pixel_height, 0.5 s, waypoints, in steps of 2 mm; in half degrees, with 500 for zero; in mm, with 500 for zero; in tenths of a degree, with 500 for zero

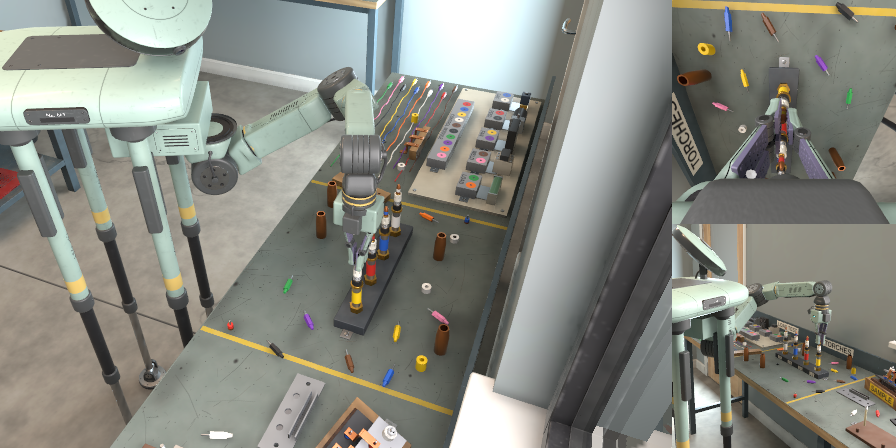R 43 826 881, 0 100 0, -94 0 35, 6. Base. Camera 1854, 0 64 77, 100 0 0

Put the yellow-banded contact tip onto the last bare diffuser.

R357258512500537500498 B500500500
